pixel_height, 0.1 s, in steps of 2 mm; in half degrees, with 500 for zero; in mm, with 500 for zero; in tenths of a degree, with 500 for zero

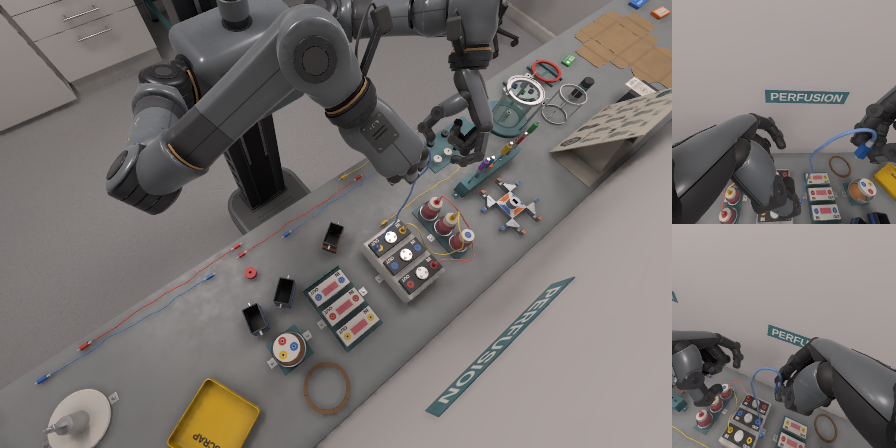R 128 408 284, 32 91 28, 63 2 -78, 0, tips 16 41 123, 25 60 126, 6 45 121, -14 43 56. L 212 460 344, -47 80 -39, -78 -16 61, 25, tips 17 -18 108, 27 -75 109, 6 -43 75, -13 -40 67. Base. Camera 1780, 5 92 40, 100 -6 0

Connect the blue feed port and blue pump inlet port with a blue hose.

R403160687t511544471i497463480m500486490r500500500 L454137665500500500501t500500500i500500500m500500499r500499500
